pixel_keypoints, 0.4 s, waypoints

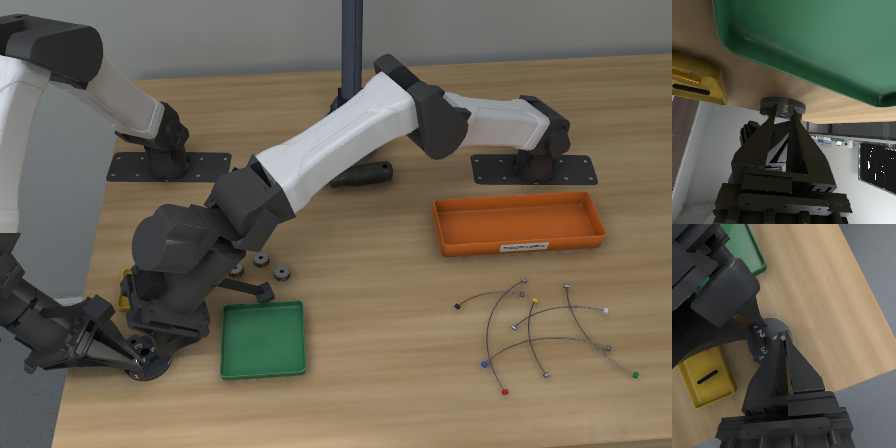R -253 173 838, 58 61 54, -18 74 -65, 5. L -221 156 867, -65 65 39, 34 71 -62, 20. Camera 777, -1 -65 -76

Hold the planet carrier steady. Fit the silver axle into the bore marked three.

R221625497301693496295714499 L383593500331692504328665496
